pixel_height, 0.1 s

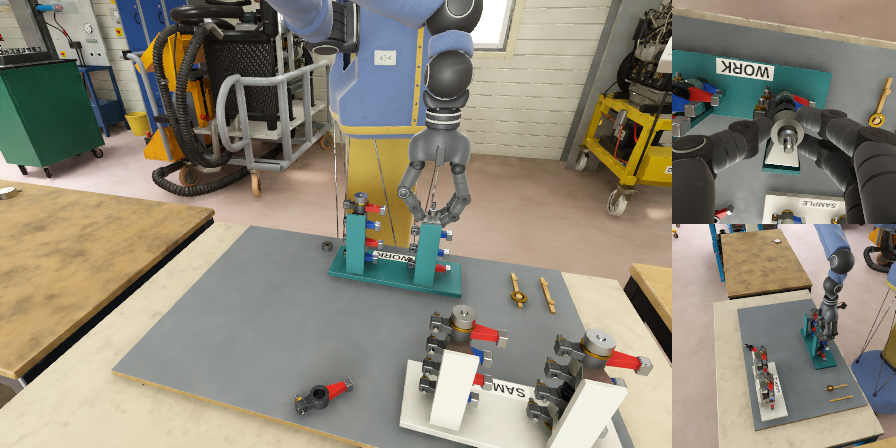R 191 347 626, 2 100 -1, 98 -2 -20, 21, tips 0 -22 176, 15 21 177, -15 22 178. Base. Camera 525, -1 51 86, 100 1 0

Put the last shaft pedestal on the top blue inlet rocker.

R429217167499502500485t500513495i500491497m500488496 B500500500
